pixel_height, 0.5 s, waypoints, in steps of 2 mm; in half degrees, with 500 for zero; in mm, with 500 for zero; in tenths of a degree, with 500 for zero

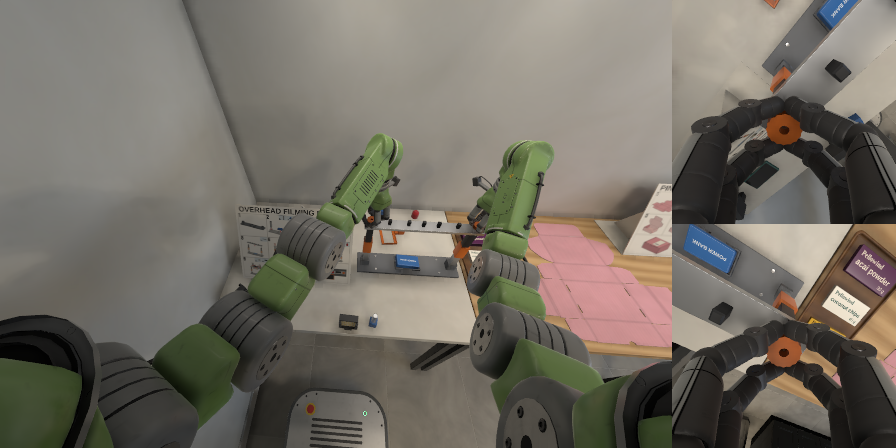R 454 590 478, 1 100 0, 88 -1 47, 0, tips 19 -7 146, 18 8 145, -18 7 146, -18 -6 146. L 115 592 502, 0 100 0, 59 0 -81, 0, tips 19 7 145, 18 -8 146, -18 -6 145, -18 7 146. Base. Camera 1666, 0 77 63, 100 0 0

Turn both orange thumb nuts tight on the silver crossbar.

R478224539500500500530t500483501i500517501m500518500r500482500 L371219538500500500530t500517501i500484501m500482501r500518501 B500500500
